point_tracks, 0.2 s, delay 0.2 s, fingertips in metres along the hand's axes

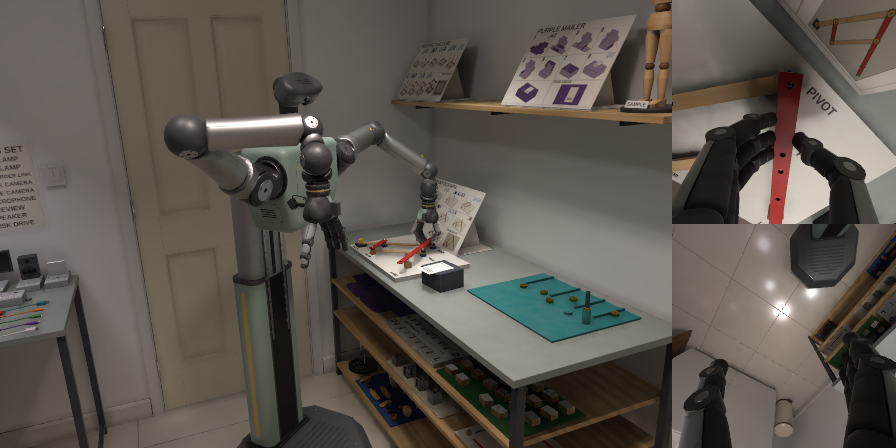R -35 70 1338, 5 96 26, 52 -25 82, 126, tips 0 -75 145, 23 74 147, 0 74 147, -23 74 147. L 398 71 2349, 2 96 29, 85 13 -50, 16, tips 0 18 144, 23 -16 146, 0 -16 146, -23 -17 146. Base. Camera 800, -5 -96 -27
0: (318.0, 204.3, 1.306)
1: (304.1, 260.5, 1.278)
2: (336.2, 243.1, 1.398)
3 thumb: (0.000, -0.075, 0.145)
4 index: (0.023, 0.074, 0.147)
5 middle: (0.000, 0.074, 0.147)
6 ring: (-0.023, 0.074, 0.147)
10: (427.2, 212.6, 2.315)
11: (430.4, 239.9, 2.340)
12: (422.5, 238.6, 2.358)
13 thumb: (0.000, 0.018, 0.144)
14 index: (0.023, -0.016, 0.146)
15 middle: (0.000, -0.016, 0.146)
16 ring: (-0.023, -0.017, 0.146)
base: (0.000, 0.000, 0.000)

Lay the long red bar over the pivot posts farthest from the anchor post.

0: (318.3, 204.3, 1.306)
1: (304.4, 260.5, 1.279)
2: (336.4, 243.0, 1.398)
10: (427.1, 213.1, 2.317)
11: (428.8, 240.1, 2.344)
12: (424.2, 239.4, 2.355)
13 thumb: (0.000, -0.001, 0.136)
14 index: (0.023, -0.005, 0.143)
15 middle: (0.000, -0.006, 0.143)
16 ring: (-0.023, -0.006, 0.142)
